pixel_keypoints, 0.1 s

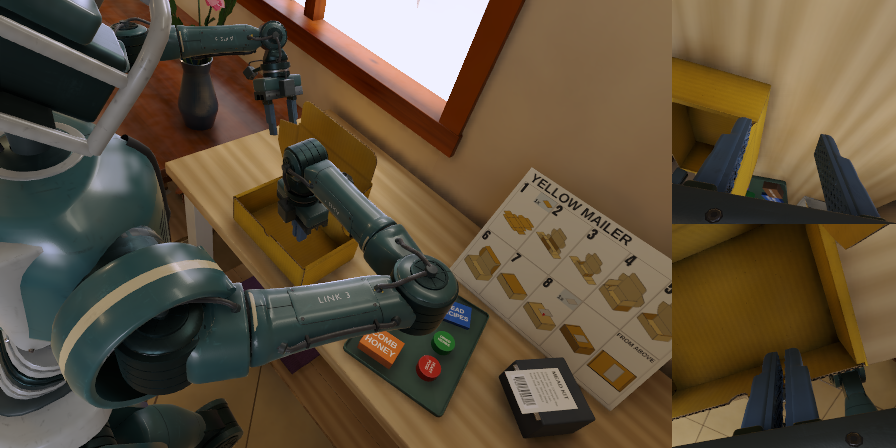R -75 18 891, -11 60 79, 57 69 -45, 5. L -130 -237 1067, 8 92 38, 71 -32 62, 52. Base. Camera 773, 18 -67 -71

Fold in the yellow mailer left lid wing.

R455468552455516546460524550 L454286497471357498449367498 B500500500
